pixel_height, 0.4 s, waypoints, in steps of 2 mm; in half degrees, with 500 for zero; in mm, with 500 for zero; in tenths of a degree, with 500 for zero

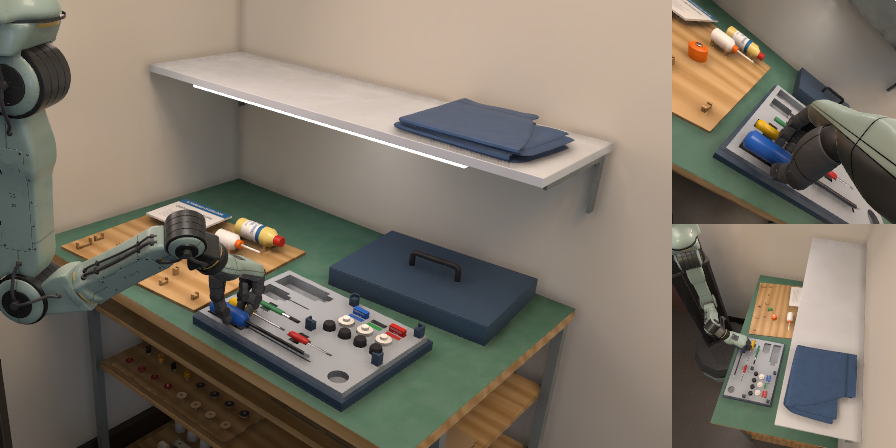R -152 770 1295, 4 100 6, 65 -7 75, 26, tips 20 33 148, 31 78 150, 9 78 150, -14 52 67. Base. Camera 1625, 3 40 92, 100 -6 0

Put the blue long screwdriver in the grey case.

R235311426499500501502t500499500i500501500m500501500r500500500 B500500500
